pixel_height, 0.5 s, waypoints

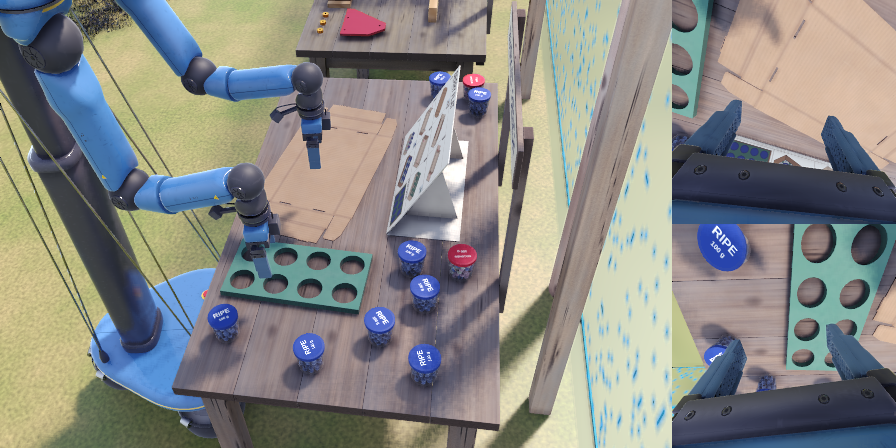R -232 1111 1016, 4 100 0, 0 0 100, 94. L -129 1111 1374, 0 100 0, 0 0 100, 94. Base. Camera 1304, -5 71 70, 100 7 0

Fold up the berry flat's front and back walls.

R267254193500500490500 L315150193
